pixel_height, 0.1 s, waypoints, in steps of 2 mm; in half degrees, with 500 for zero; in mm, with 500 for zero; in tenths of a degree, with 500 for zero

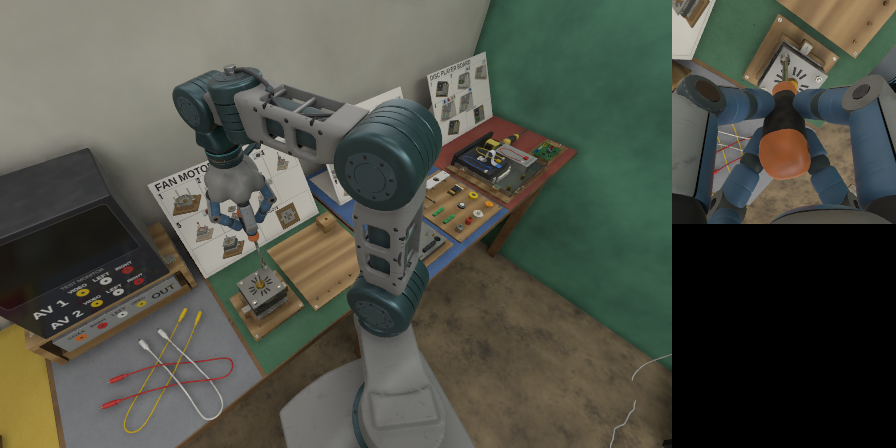R -189 469 426, 0 100 0, 46 0 -89, 27, tips 0 -23 156, 23 0 156, 0 23 156, -21 0 156. Base. Camera 1562, 0 75 66, 100 0 0

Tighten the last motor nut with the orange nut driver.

R248220545500608500486t501507497i482502491m504481490r509502496
